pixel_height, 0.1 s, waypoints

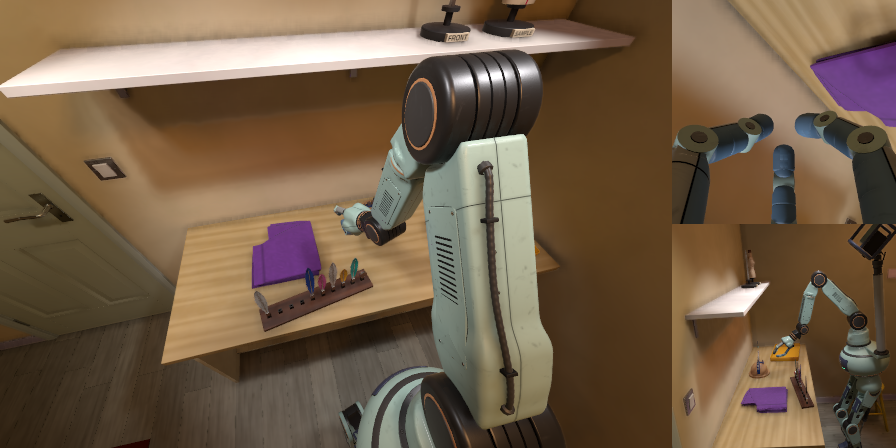R 27 601 556, -35 62 70, -84 13 -53, 20, tips 0 -18 147, 16 9 147, -15 9 146. Base. Camera 834, 0 76 66, 100 0 0

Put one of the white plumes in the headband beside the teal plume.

R326222256501501498499t500500500i498499499m500500500 B500500500
